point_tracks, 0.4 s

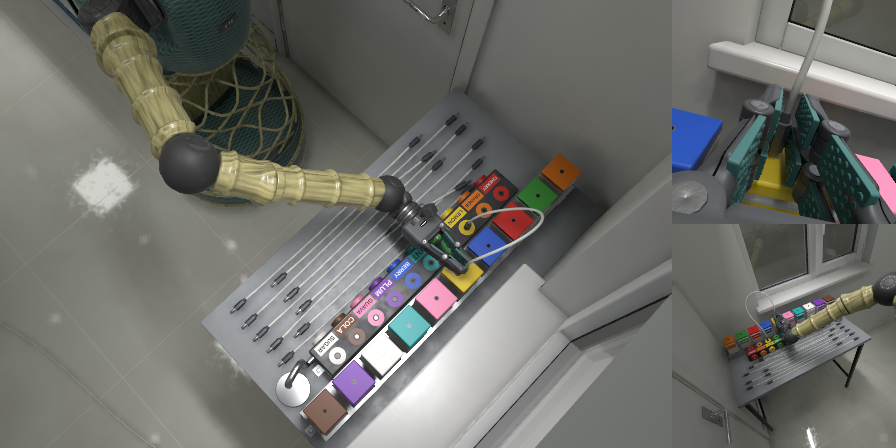R 279 88 1487, 70 68 -22, -72 67 -20, 14. Base. Camera 1630, -2 -32 -95
0: (420.4, 225.5, 1.513)
1: (464.2, 257.0, 1.490)
2: (453.8, 267.3, 1.483)
base: (0.000, 0.000, 0.000)

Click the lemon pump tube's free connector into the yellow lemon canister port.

0: (419.9, 228.6, 1.531)
1: (460.7, 262.2, 1.511)
2: (454.7, 268.1, 1.507)
